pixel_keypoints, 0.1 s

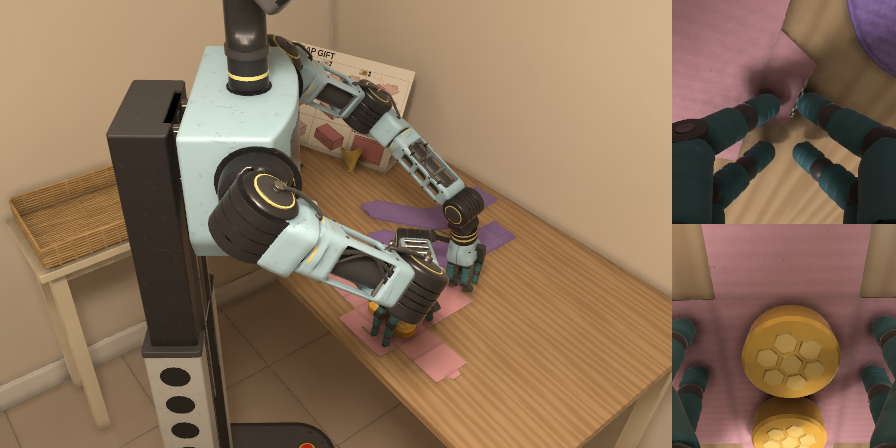R 145 216 1403, -3 79 61, -80 35 -49, 110, tips 18 -63 131, 19 63 131, -19 63 130, -19 -63 132. L 302 132 1510, 14 76 63, 53 -59 60, 10, tips 19 16 132, 19 -10 130, -19 -14 131, -19 14 131. Base. Camera 1032, 3 -79 -61

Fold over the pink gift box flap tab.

R570590502588631503541670501t499498499i500501500m500500501r500496498 L625526500628576500622591497t501498500i500494503m500500499r500500500 B500500500
